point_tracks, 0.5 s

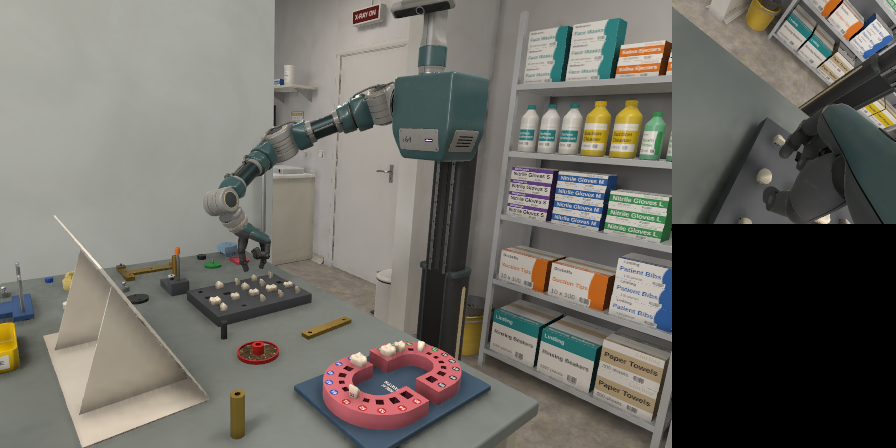R -238 121 1237, -4 98 19, 78 -9 62, 20, tips 15 23 124, 15 71 125, 6 43 74, -10 40 66, -21 39 60. Base. Camera 459, 4 -98 -21
0: (252.9, 224.0, 1.214)
1: (246.7, 265.7, 1.225)
2: (259.0, 263.6, 1.249)
3: (0.015, 0.023, 0.124)
4: (0.015, 0.071, 0.125)
5: (0.006, 0.043, 0.074)
6: (-0.010, 0.040, 0.066)
7: (-0.021, 0.039, 0.060)
base: (0.000, 0.000, 0.000)

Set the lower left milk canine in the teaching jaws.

0: (252.7, 229.8, 1.216)
1: (246.9, 271.4, 1.228)
2: (259.0, 269.0, 1.253)
6: (-0.010, 0.040, 0.065)
7: (-0.022, 0.039, 0.059)
